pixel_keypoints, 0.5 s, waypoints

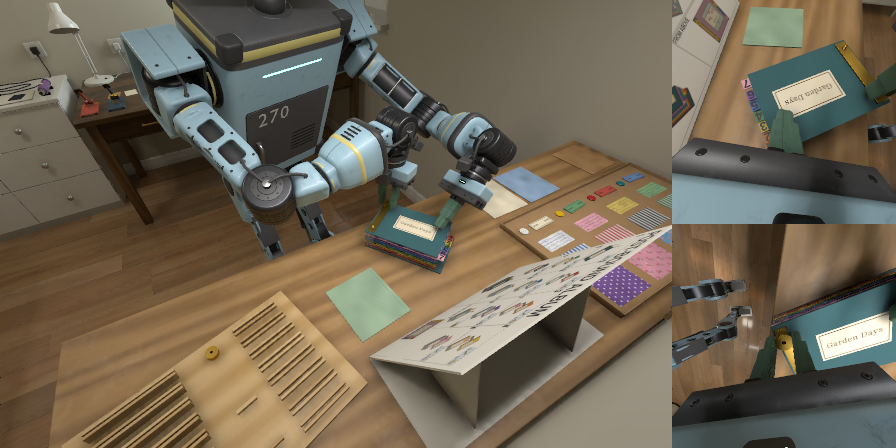R 135 -60 824, 2 73 69, 78 41 -46, 22. L 254 -2 764, -52 83 20, -45 -47 76, 0. Base. Camera 600, -3 -73 -69

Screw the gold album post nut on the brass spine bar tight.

R555405501541470477559459524 L633435503600495503606501504 B500500500
